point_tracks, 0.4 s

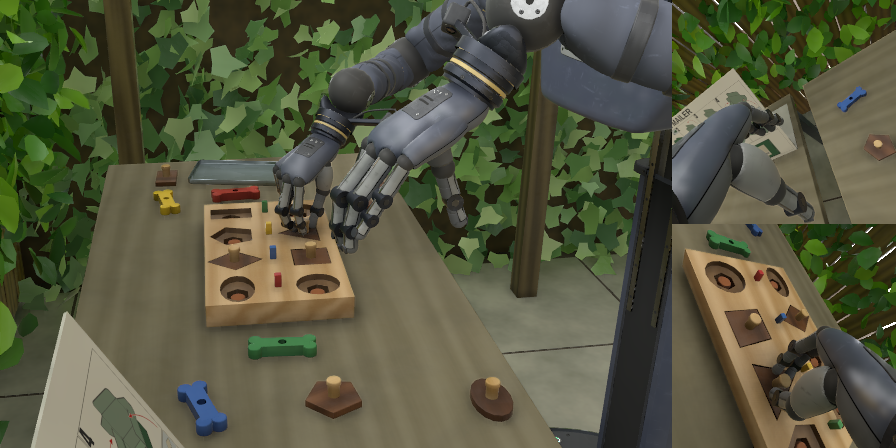R -48 -2 1355, -6 92 38, -69 24 -68, 15, tips 15 32 124, 24 62 125, 5 63 125, -10 42 57, -22 40 52. L 61 -1 804, -1 91 40, 95 -12 29, 96, tips 15 12 123, 21 -106 124, 4 -106 125, -13 -107 122, -28 -104 102. Base. Camera 594, 1 -92 -40
0: (308.0, 149.0, 1.309)
1: (312.5, 219.3, 1.367)
2: (296.4, 224.6, 1.343)
3: (0.015, 0.032, 0.124)
4: (0.024, 0.062, 0.125)
5: (0.005, 0.063, 0.125)
6: (-0.010, 0.042, 0.057)
7: (-0.022, 0.040, 0.052)
10: (405.3, 97.3, 0.756)
11: (456.6, 214.9, 0.821)
12: (341.6, 230.1, 0.787)
13: (0.015, 0.012, 0.123)
14: (0.021, -0.106, 0.124)
15: (0.004, -0.106, 0.125)
16: (-0.013, -0.107, 0.122)
17: (-0.028, -0.104, 0.102)
base: (0.000, 0.000, 0.000)

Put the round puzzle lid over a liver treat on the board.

0: (312.6, 127.3, 1.311)
1: (319.2, 197.6, 1.373)
2: (298.6, 204.4, 1.340)
3: (0.015, 0.026, 0.124)
4: (0.024, 0.068, 0.125)
5: (0.006, 0.069, 0.125)
6: (-0.010, 0.041, 0.062)
7: (-0.021, 0.039, 0.057)
10: (405.4, 97.1, 0.756)
11: (456.6, 214.7, 0.821)
12: (341.6, 229.9, 0.787)
